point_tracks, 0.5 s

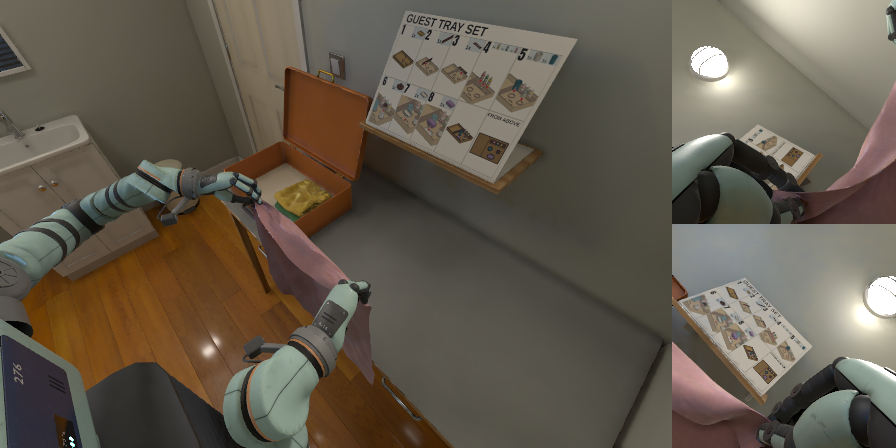R 37 117 486, 46 12 88, 40 -91 -9, 0, tips 19 37 103, 18 46 106, 5 40 103. L -176 -49 669, 71 45 54, -70 53 48, 0, tips 15 -41 102, 20 -50 106, 3 -44 104. Base. Camera 836, -7 -69 -72
0: (319.9, 306.9, 0.380)
1: (355.8, 303.1, 0.487)
2: (361.0, 291.8, 0.485)
3: (0.019, 0.037, 0.103)
4: (0.018, 0.046, 0.106)
5: (0.005, 0.040, 0.103)
10: (201.3, 170.2, 0.605)
11: (251.2, 202.9, 0.674)
12: (256.5, 197.7, 0.664)
13: (0.015, -0.041, 0.102)
14: (0.020, -0.050, 0.106)
15: (0.003, -0.044, 0.104)
base: (0.000, 0.000, 0.000)

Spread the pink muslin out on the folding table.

0: (319.7, 307.0, 0.380)
1: (355.7, 303.2, 0.486)
2: (360.9, 291.8, 0.485)
3: (0.019, 0.070, 0.081)
4: (0.015, 0.019, 0.090)
5: (0.004, 0.032, 0.098)
10: (201.2, 170.2, 0.604)
11: (251.1, 202.9, 0.673)
12: (256.3, 197.7, 0.664)
13: (0.015, -0.052, 0.097)
14: (0.017, -0.034, 0.100)
15: (0.003, -0.041, 0.103)
